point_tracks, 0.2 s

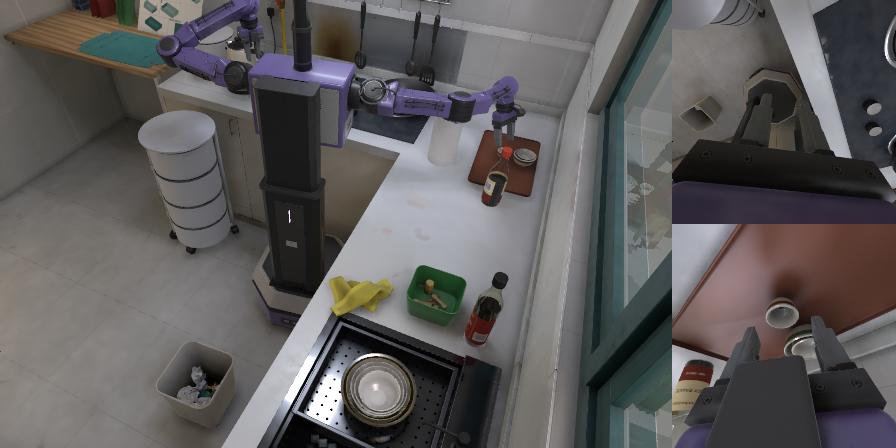R 683 -341 1829, 17 85 50, 81 -40 42, 65. L -341 -690 1855, -1 71 71, 87 -35 36, 30. Base. Camera 1899, 2 -71 -70
0: (503.8, 110.1, 1.769)
1: (496.3, 142.4, 1.811)
2: (510.1, 135.6, 1.847)
10: (248.7, 25.8, 1.770)
11: (257.9, 54.2, 1.864)
12: (246.6, 56.8, 1.846)
base: (0.000, 0.000, 0.000)

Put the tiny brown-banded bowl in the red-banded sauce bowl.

0: (503.6, 114.3, 1.778)
1: (496.2, 146.3, 1.819)
2: (509.9, 139.5, 1.855)
10: (248.6, 25.9, 1.771)
11: (257.8, 54.2, 1.864)
12: (246.5, 56.8, 1.846)
